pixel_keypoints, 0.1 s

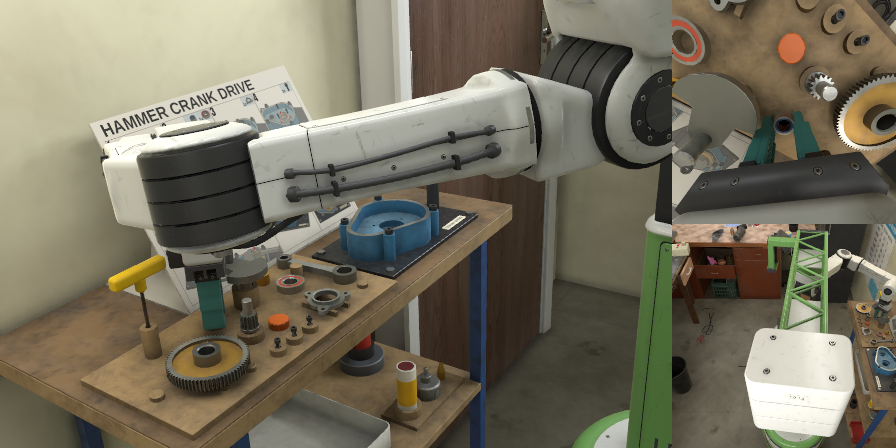R -164 119 1009, 7 92 39, 15 37 -92, 27. Base. Camera 1376, -7 -92 -38

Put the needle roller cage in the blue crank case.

R364503498377620487377631510 B500500500
